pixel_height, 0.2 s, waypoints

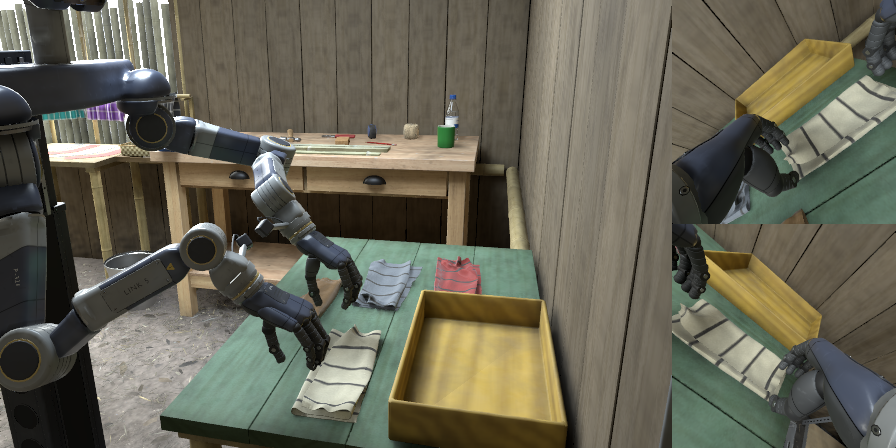R -75 490 834, 9 99 4, 99 -9 -14, 41, tips 15 19 124, 21 75 125, 4 75 126, -13 76 122, -28 78 109. L -20 489 1036, 5 100 -7, -93 7 35, 42, tips 15 -18 124, 21 -75 126, 4 -75 125, -12 -76 121, -28 -77 109. Base. Camera 580, -1 30 95, 100 2 0

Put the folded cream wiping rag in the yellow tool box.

R300365068501501500499t500500500i500500500m500500500r500500500l500500500 L332311069499500500501t500500500i500500500m500500501r500500500l500500500 B500500500
